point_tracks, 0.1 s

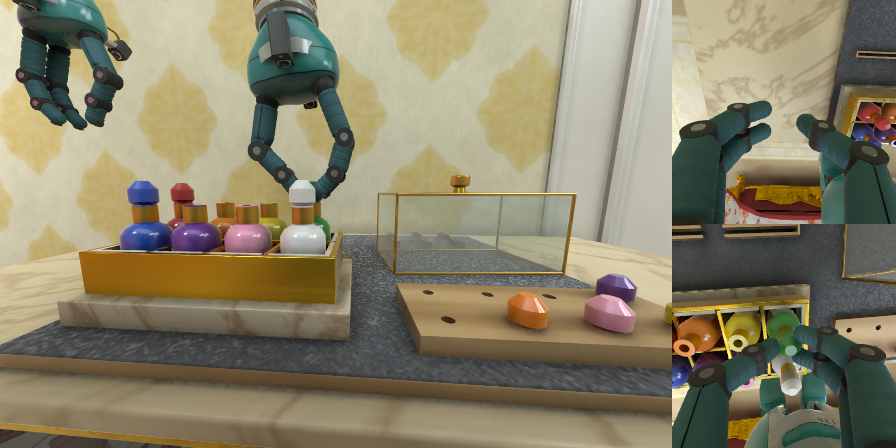R -30 -40 235, 11 99 13, 99 -9 -9, 10, tips 0 -12 144, 12 16 146, -12 14 146. L -339 -146 297, 1 99 14, 100 1 -9, 22, tips 0 20 145, 12 -19 146, -12 -19 147. Base. Head 5 8. Camera 917, 0 -99 -14
0: (291.2, 61.5, 0.220)
1: (292.2, 186.2, 0.237)
2: (320.1, 183.1, 0.234)
3: (0.000, -0.012, 0.144)
4: (0.012, 0.016, 0.146)
5: (-0.012, 0.014, 0.146)
10: (63.0, 11.0, 0.280)
11: (93.7, 112.3, 0.295)
12: (65.4, 113.5, 0.299)
13: (0.000, 0.020, 0.145)
14: (0.012, -0.019, 0.146)
15: (-0.012, -0.019, 0.147)
base: (0.000, 0.000, 0.000)
head: (0.087, 0.140)

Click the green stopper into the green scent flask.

0: (291.1, 56.0, 0.219)
1: (296.3, 181.1, 0.235)
2: (315.4, 179.0, 0.233)
3: (0.000, 0.018, 0.127)
4: (0.012, -0.008, 0.134)
5: (-0.012, -0.010, 0.134)
10: (62.3, 10.1, 0.279)
11: (93.3, 111.7, 0.294)
12: (64.9, 113.0, 0.298)
13: (0.000, 0.019, 0.145)
14: (0.012, -0.020, 0.146)
head: (0.086, 0.139)
